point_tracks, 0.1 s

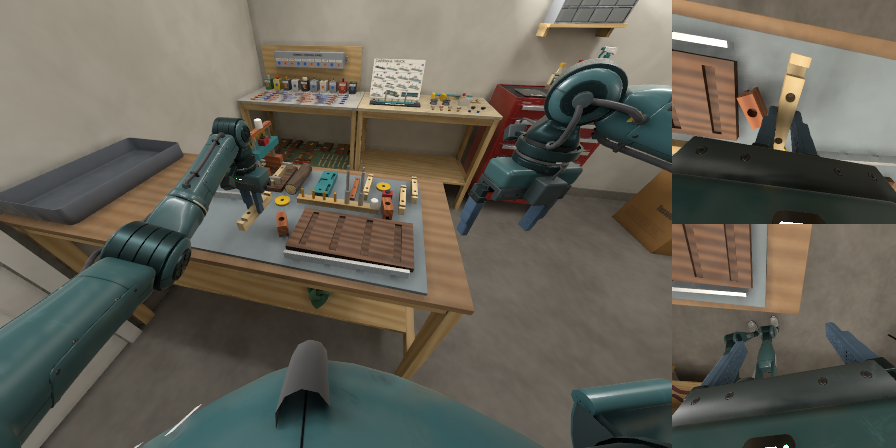R 286 1 401, 0 74 67, 100 -7 7, 110. L -228 -47 633, 0 74 68, -96 -19 21, 20. Base. Camera 511, 0 -74 -67
0: (535.4, 162.1, 0.320)
1: (460.3, 226.3, 0.396)
2: (528.7, 221.4, 0.406)
10: (242.2, 168.3, 0.552)
11: (248.2, 205.3, 0.637)
12: (260.5, 207.8, 0.629)
base: (0.000, 0.000, 0.000)

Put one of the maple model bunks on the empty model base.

0: (535.3, 162.0, 0.320)
1: (460.2, 226.3, 0.396)
2: (528.7, 221.4, 0.406)
10: (240.0, 161.2, 0.540)
11: (247.8, 200.3, 0.624)
12: (257.5, 202.2, 0.617)
